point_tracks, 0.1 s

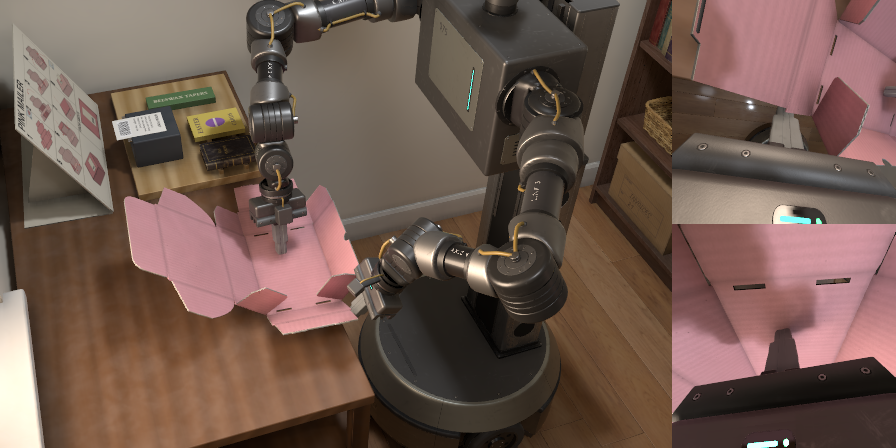R -117 50 1839, 4 88 48, 91 -23 35, 0. L 34 175 1697, -48 56 68, -30 -83 48, 0. Base. Camera 2096, 2 -73 -69
0: (276.0, 196.1, 1.782)
1: (275.6, 247.4, 1.836)
2: (284.3, 245.2, 1.843)
10: (383.7, 280.7, 1.616)
11: (350.6, 307.7, 1.702)
12: (353.7, 316.7, 1.693)
base: (0.000, 0.000, 0.000)

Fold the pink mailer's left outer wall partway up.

0: (276.6, 199.6, 1.788)
1: (276.8, 250.6, 1.843)
2: (285.7, 248.2, 1.850)
10: (379.7, 272.5, 1.602)
11: (345.4, 293.9, 1.693)
12: (348.4, 303.4, 1.686)
